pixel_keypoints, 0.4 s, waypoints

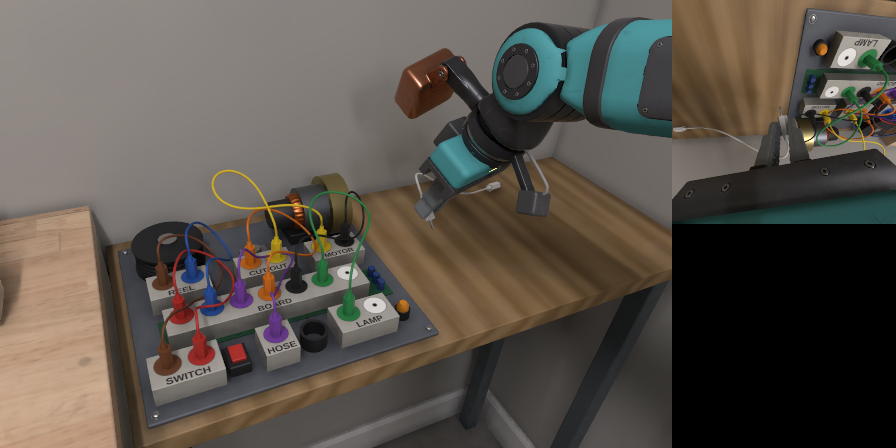R 119 -25 652, -35 50 79, -75 35 -56, 13. Camera 461, 5 -82 -57

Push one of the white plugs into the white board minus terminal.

R660443488574486463567498467
